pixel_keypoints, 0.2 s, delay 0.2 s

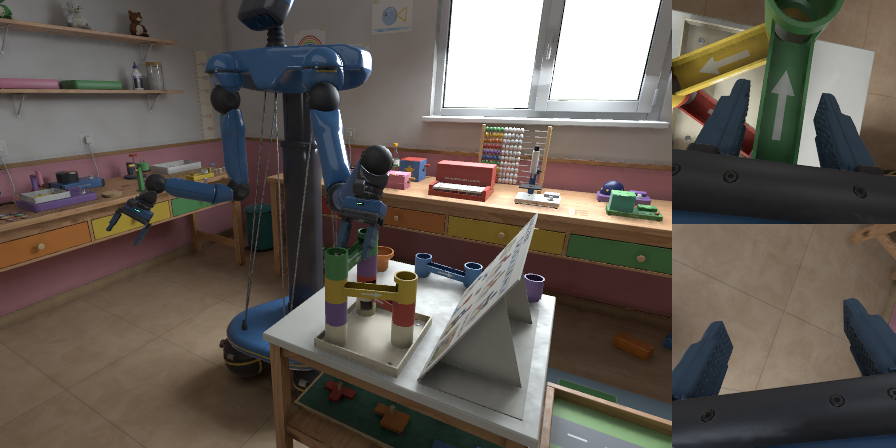R -787 41 1427, -51 86 -7, -83 -51 -22, 94. L 39 63 885, -26 96 -13, -86 -16 49, 55. Base. Camera 543, 0 -95 -32

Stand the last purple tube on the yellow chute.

R306474500 L545432511519500491550507501 B500500500
